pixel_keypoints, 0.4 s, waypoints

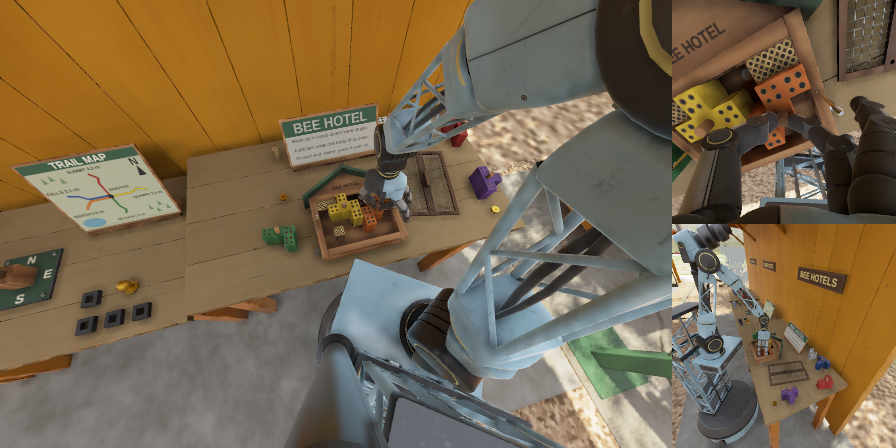R 143 -64 743, 4 42 91, 97 20 -14, 9, tips 0 -19 174, 30 95 176, 0 13 176, -30 96 176. Base. Camera 759, 0 -41 -91

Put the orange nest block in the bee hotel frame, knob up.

R547439501535469502547472501t500498500i500501501m500501501r500500500 B500500500
